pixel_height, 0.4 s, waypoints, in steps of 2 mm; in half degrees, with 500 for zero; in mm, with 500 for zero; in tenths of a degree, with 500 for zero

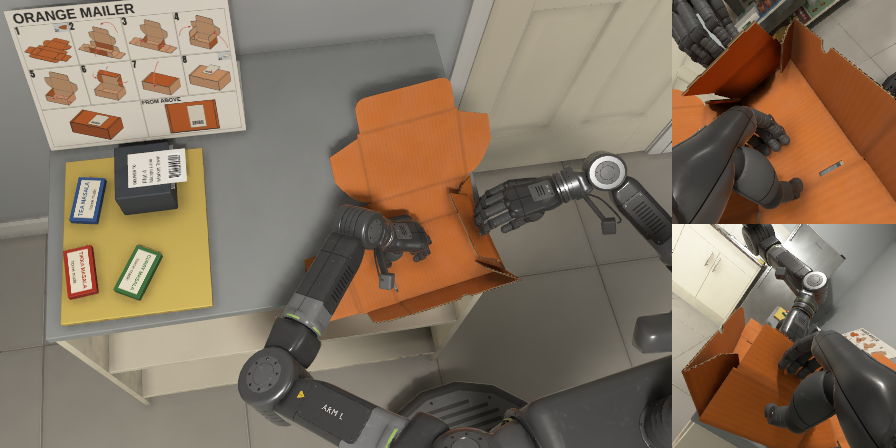R 336 1157 524, -45 88 -12, -86 -47 -22, 47, tips 15 16 124, 21 77 125, 4 78 125, -13 78 122, -28 81 109. L 163 1230 487, -2 100 0, -95 -2 -32, 44, tips 15 -18 124, 21 -77 125, 4 -76 125, -13 -77 122, -27 -79 109. Base. Camera 2048, 2 91 42, 100 -2 0

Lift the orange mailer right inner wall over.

R480230445500502500501t500500500i501504500m500500500r500500500l500499500 L386262403499502501499t500499500i500500500m500501500r500501500l500499500 B500500500
